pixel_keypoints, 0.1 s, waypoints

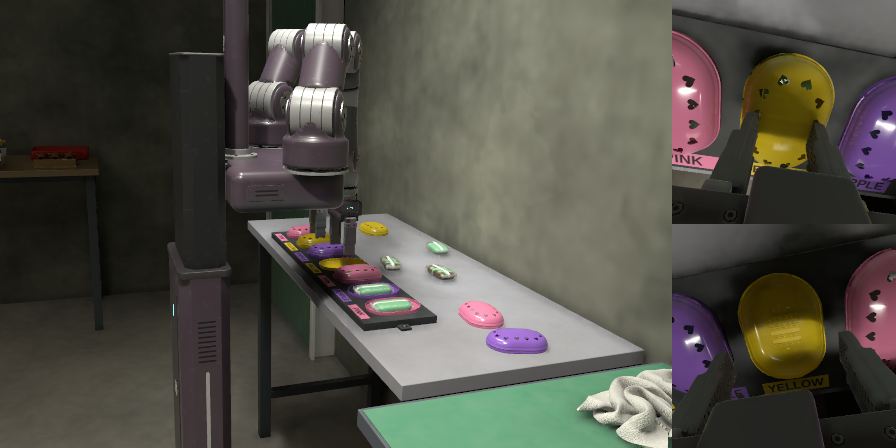R 15 54 1697, -3 97 24, 33 23 -91, 93. L -54 20 1896, -3 97 23, 33 23 -92, 44. Base. Camera 520, 3 -97 -23

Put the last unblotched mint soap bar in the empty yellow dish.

R506459500498518500513534499 L480455501483519503477512499 B500500500
